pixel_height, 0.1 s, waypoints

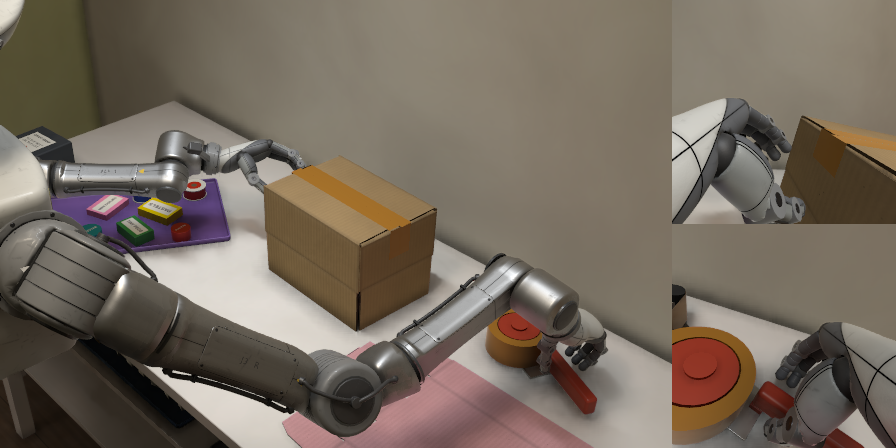R 386 1006 1123, -9 98 17, 88 0 47, 45, tips 13 19 134, 25 81 135, 6 80 135, -12 79 131. L -84 906 1523, 74 49 -46, -65 36 -67, 53, tips 13 -16 134, 25 -86 135, 6 -86 136, -11 -86 132. Base. Camera 1046, 1 55 84, 100 -1 0

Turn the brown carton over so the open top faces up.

R559358041500500499501t500500500i500501500m500501500r500502501 L288182140500500500501t500500500r500500500 B500500500
